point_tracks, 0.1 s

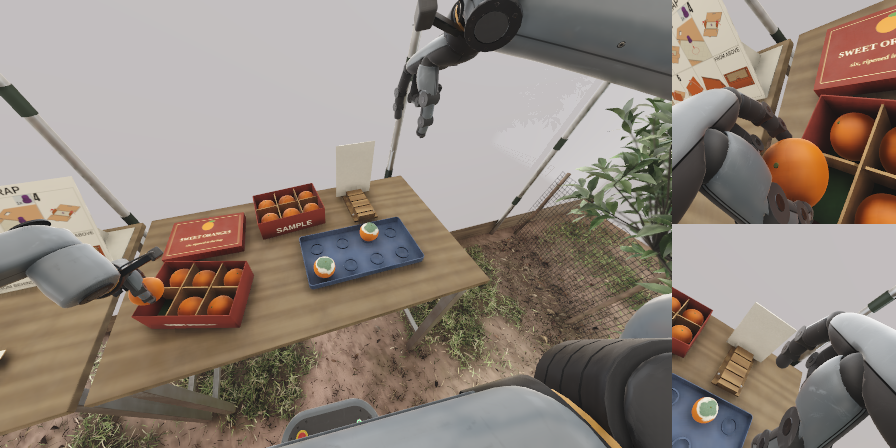R 143 -198 422, 0 69 73, -19 -71 67, 43, tips 17 6 124, 27 86 125, 6 44 75, -13 40 67. L -458 156 533, 1 68 73, 79 44 -42, 37, tips 16 -12 123, 27 -86 125, 6 -45 63, -13 -42 56. Base. Head -12 47. Camera 640, 0 -69 -73
0: (430.7, 35.1, 0.334)
1: (418.5, 124.7, 0.400)
2: (404.3, 111.5, 0.443)
3: (0.017, 0.006, 0.124)
4: (0.027, 0.086, 0.125)
5: (0.006, 0.044, 0.075)
6: (-0.013, 0.040, 0.067)
10: (104.0, 260.3, 0.445)
11: (147.6, 295.6, 0.521)
12: (137.5, 282.1, 0.545)
13: (0.016, -0.012, 0.123)
14: (0.027, -0.086, 0.125)
15: (0.006, -0.045, 0.063)
16: (-0.013, -0.042, 0.056)
base: (0.000, 0.000, 0.000)
head: (-0.202, 0.816)

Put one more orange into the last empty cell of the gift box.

0: (430.9, 35.3, 0.335)
1: (418.7, 124.8, 0.401)
2: (404.5, 111.5, 0.443)
3: (0.016, 0.006, 0.124)
4: (0.027, 0.087, 0.125)
10: (101.9, 263.0, 0.446)
11: (144.4, 295.9, 0.525)
12: (136.6, 286.3, 0.542)
13: (0.018, -0.023, 0.122)
14: (0.026, -0.076, 0.124)
